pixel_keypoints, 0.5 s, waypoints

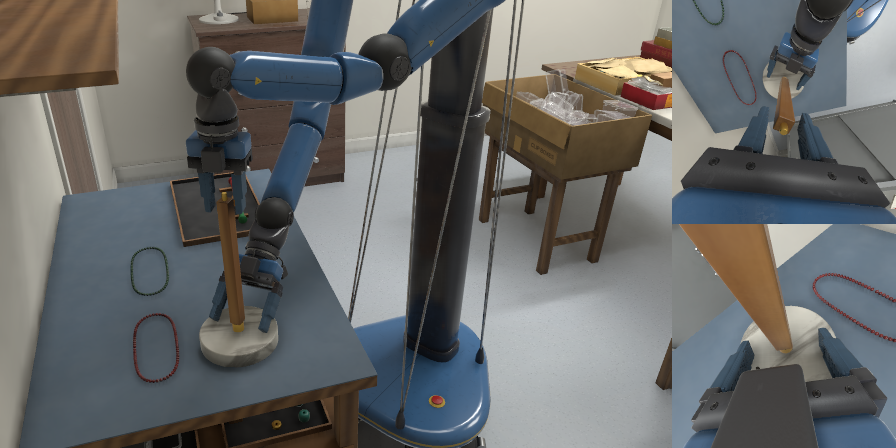R -185 184 1146, -26 90 -35, -94 -16 29, 94. L -188 -35 1011, 0 87 50, 99 6 -10, 42. Base. Camera 777, 0 -87 -50

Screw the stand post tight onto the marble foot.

R424558504431652505379633505 L382370500401457525376479473 B500500500
